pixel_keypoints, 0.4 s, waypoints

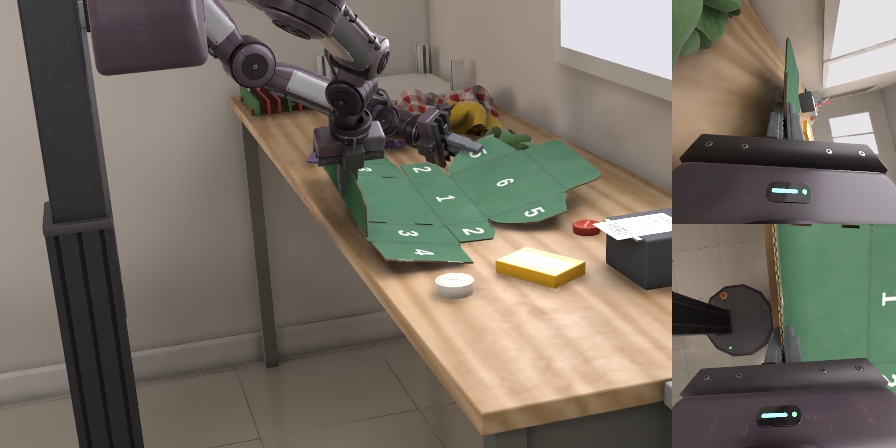R 18 -65 1793, -3 70 71, 98 -14 17, 3. L 272 -143 2038, 73 31 -60, -24 -72 -66, 3. Base. Camera 585, -7 -95 -31

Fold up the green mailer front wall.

R512394513504479508514477508 L579349497623362493627370492
